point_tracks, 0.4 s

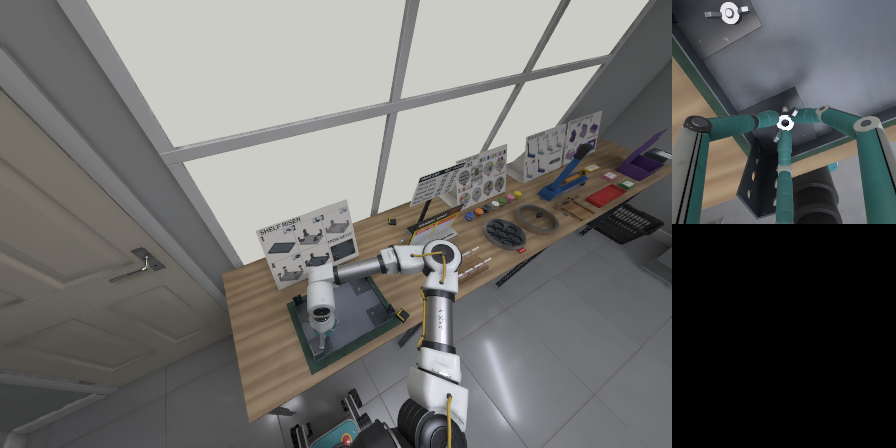R -49 424 845, -2 71 70, 86 36 -35, 12, tips 0 -12 199, 13 7 199, -9 6 199. Base. Camera 960, 0 -66 -75
0: (321.2, 322.7, 0.761)
1: (318.4, 333.2, 0.851)
2: (325.6, 337.8, 0.840)
3: (0.000, -0.012, 0.199)
4: (0.013, 0.007, 0.199)
5: (-0.009, 0.006, 0.199)
base: (0.000, 0.000, 0.000)

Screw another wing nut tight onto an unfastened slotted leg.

0: (321.1, 323.4, 0.763)
1: (319.8, 334.3, 0.851)
2: (324.3, 337.1, 0.844)
3: (0.001, 0.000, 0.195)
4: (-0.001, -0.004, 0.193)
5: (0.001, -0.001, 0.195)
